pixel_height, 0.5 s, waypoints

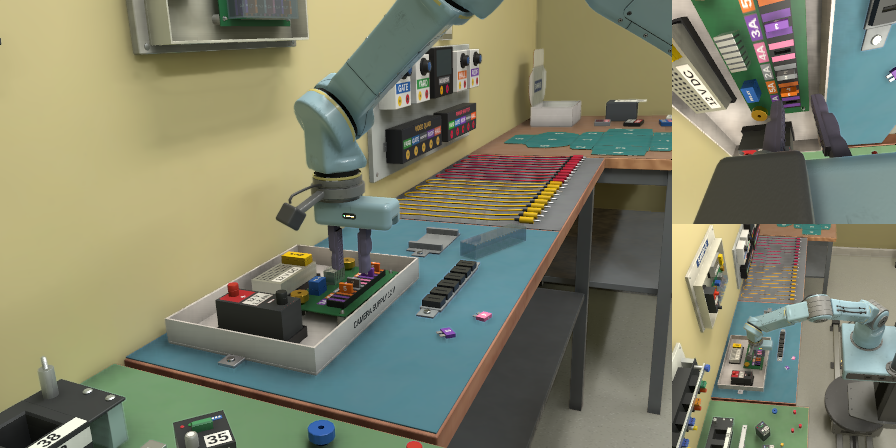R -8 272 790, -1 100 2, 90 2 -44, 28. Base. Camera 342, -2 27 96, 100 6 0

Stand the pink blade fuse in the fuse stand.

R397271059525441504500
